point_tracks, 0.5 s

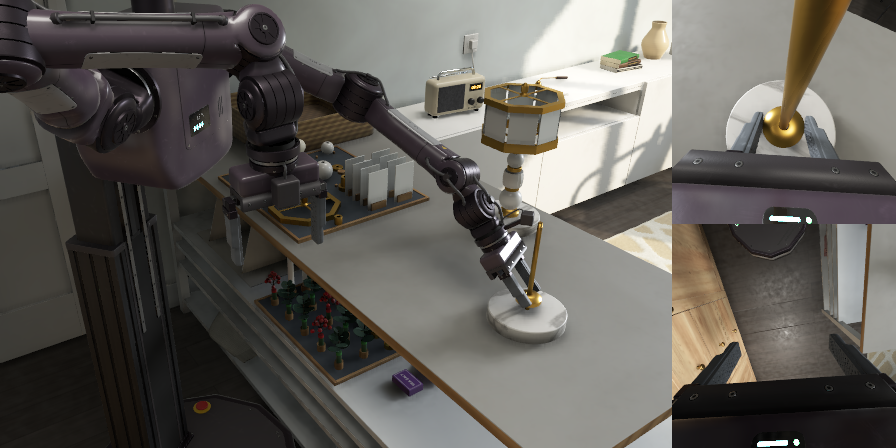R -80 28 937, 0 88 48, 88 -23 41, 110. L 393 142 1376, 55 83 7, -52 41 -75, 51. Base. Camera 1594, -1 -88 -48
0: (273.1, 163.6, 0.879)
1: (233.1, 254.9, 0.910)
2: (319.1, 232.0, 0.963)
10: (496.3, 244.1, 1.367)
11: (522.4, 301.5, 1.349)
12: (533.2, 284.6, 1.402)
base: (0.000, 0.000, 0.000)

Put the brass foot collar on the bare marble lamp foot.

0: (273.0, 163.7, 0.879)
1: (233.0, 255.0, 0.910)
2: (319.0, 232.1, 0.963)
10: (494.8, 253.5, 1.377)
11: (521.7, 309.3, 1.362)
12: (531.0, 294.5, 1.408)
